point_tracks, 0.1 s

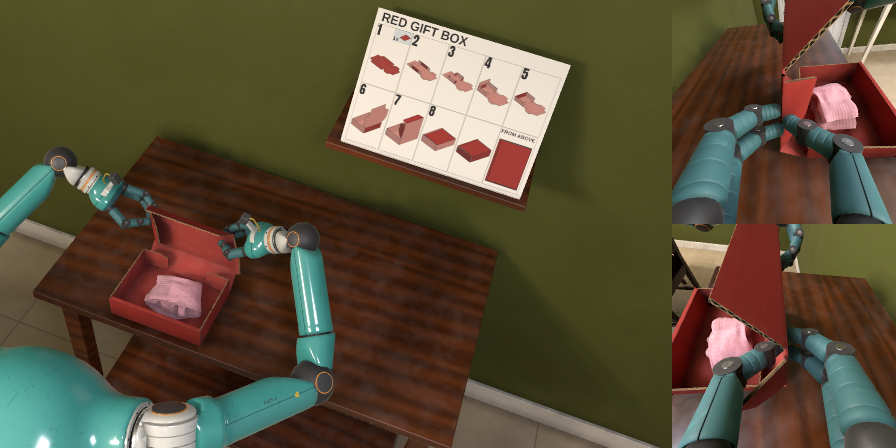R -258 40 1668, -80 3 60, 36 -77 53, 0, tips 0 -6 144, 12 7 146, -12 7 146. L -443 -12 1705, 79 55 28, -34 76 -55, 0, tips 0 7 140, 12 -10 143, -12 -7 142. Base. Camera 1455, 13 -66 -74
0: (262.2, 239.2, 1.596)
1: (221.9, 243.6, 1.663)
2: (225.7, 236.8, 1.673)
3: (0.000, -0.006, 0.144)
4: (0.012, 0.007, 0.146)
5: (-0.012, 0.007, 0.146)
10: (103.6, 189.4, 1.672)
11: (145.9, 221.2, 1.700)
12: (150.0, 214.8, 1.711)
13: (0.000, 0.007, 0.140)
14: (0.012, -0.010, 0.143)
15: (-0.012, -0.007, 0.142)
base: (0.000, 0.000, 0.000)

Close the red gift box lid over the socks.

0: (260.6, 238.9, 1.597)
1: (220.1, 243.3, 1.663)
2: (223.9, 236.5, 1.673)
3: (0.000, 0.021, 0.127)
4: (0.012, -0.016, 0.133)
5: (-0.012, -0.017, 0.133)
10: (108.8, 191.8, 1.672)
11: (150.3, 224.7, 1.695)
12: (156.1, 215.7, 1.710)
13: (0.000, 0.014, 0.144)
14: (0.012, -0.013, 0.145)
15: (-0.012, -0.013, 0.145)
